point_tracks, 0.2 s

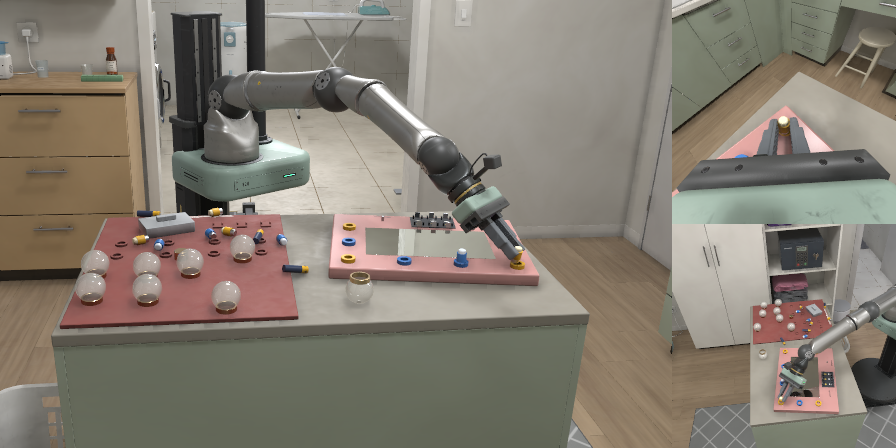R 325 47 1338, 59 78 -22, -63 26 -73, 16. Base. Camera 563, 3 -94 -35
0: (471.7, 198.2, 1.364)
1: (517.2, 246.0, 1.351)
2: (508.3, 251.8, 1.324)
base: (0.000, 0.000, 0.000)

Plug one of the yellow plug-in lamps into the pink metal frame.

0: (472.6, 199.3, 1.361)
1: (515.9, 248.9, 1.343)
2: (510.9, 252.1, 1.328)
base: (0.000, 0.000, -0.001)
